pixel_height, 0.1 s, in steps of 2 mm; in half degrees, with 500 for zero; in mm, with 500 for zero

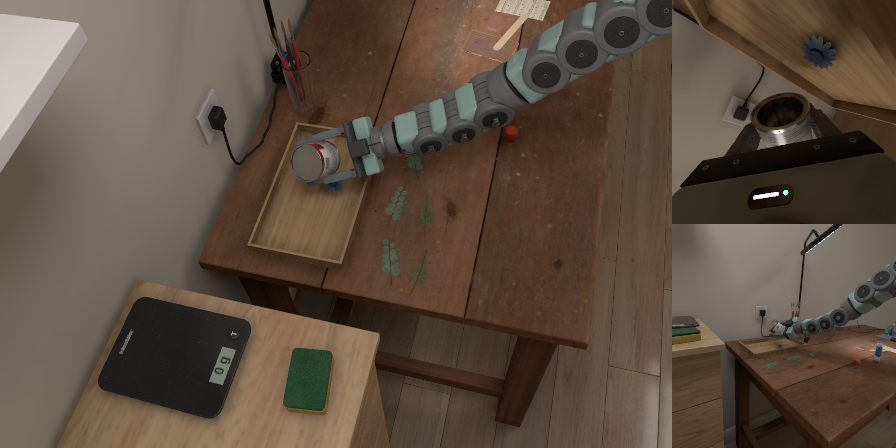R -176 1039 808, -96 27 -3, 20 62 -76, 70. Camera 1898, -10 84 53, 99 11 0

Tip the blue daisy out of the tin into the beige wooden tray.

R308163429501500500488
